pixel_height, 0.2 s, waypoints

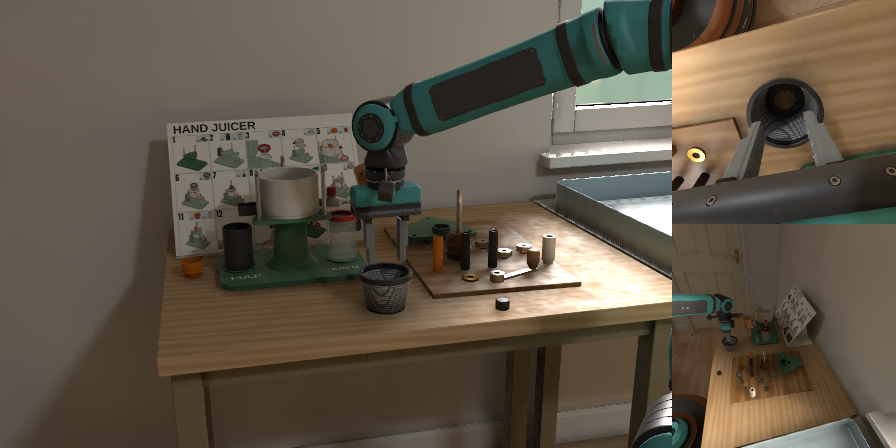R 73 409 1170, 0 100 0, -98 0 -19, 43. Camera 505, -1 29 96, 100 3 0

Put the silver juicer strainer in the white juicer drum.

R385268070501500501500
